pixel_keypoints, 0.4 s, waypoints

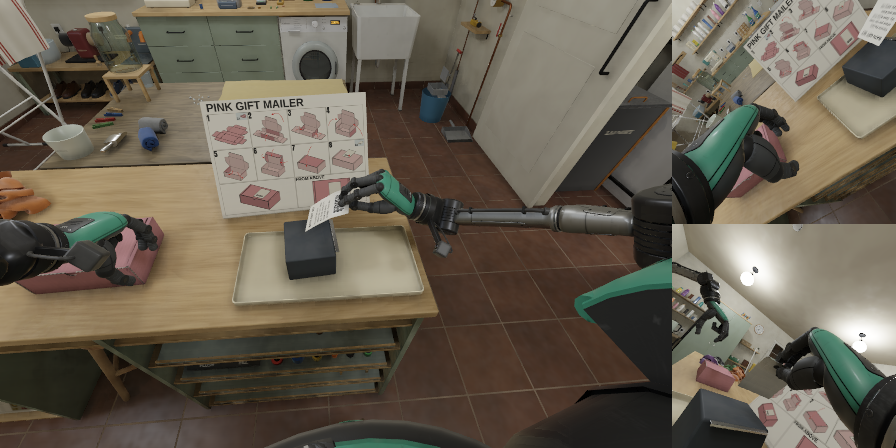R 20 -46 577, -94 15 30, -32 -68 -66, 0, tips 14 43 124, 24 52 125, 5 53 125, -10 42 58, -22 41 53. L -330 62 469, 0 60 80, -3 80 -60, 50, tips 15 -14 124, 24 -79 126, 6 -79 125, -10 -40 66, -22 -39 60. Base. Head -19 46. Camera 572, 1 -68 -73

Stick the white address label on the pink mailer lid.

R556457424500464474497452476t506534481i495484493m500482489r500500499l501500499 L251487501291584498311525504t500500500i500500500m500500500r500500500l500500500 B500500500 E500500
